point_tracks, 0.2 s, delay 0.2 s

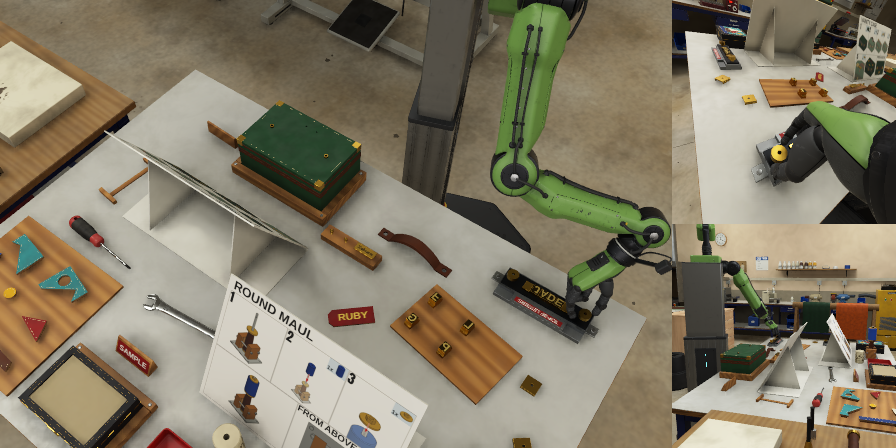R 521 183 1439, 4 82 57, -100 8 -4, 21, tips 15 22 124, 16 71 126, 6 44 71, -10 41 64. Base. Camera 2150, -1 -58 -81
0: (593.1, 265.4, 1.371)
1: (592.7, 309.4, 1.440)
2: (573.8, 311.1, 1.438)
3: (0.015, 0.022, 0.124)
4: (0.016, 0.071, 0.126)
5: (0.006, 0.044, 0.071)
6: (-0.010, 0.041, 0.064)
base: (0.000, 0.000, 0.000)

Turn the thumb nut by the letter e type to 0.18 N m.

0: (592.5, 271.8, 1.357)
1: (590.9, 306.5, 1.444)
2: (576.1, 314.6, 1.433)
5: (0.006, 0.044, 0.074)
6: (-0.010, 0.040, 0.065)
